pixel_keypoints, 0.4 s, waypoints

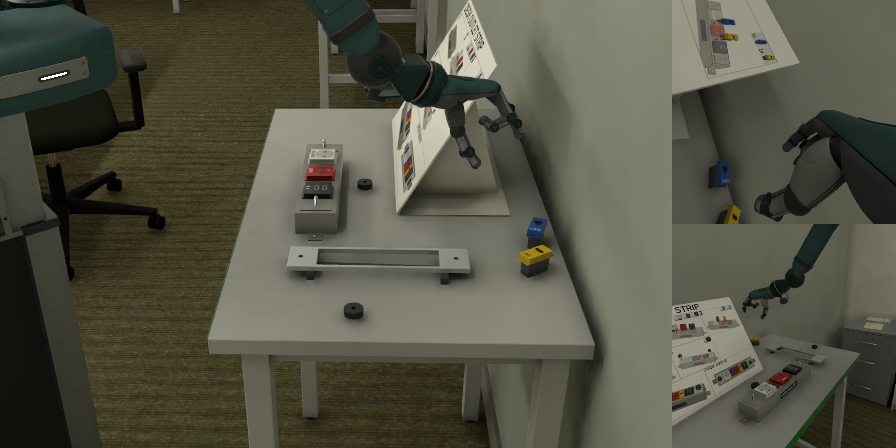R 235 -116 1248, 47 82 32, 81 -54 21, 44, tips 15 7 124, 15 87 125, 7 44 74. Base. Camera 1536, -2 -88 -48

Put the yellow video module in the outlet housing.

R693255462688391443724374458t500500500i500501500m500500499 B500500500
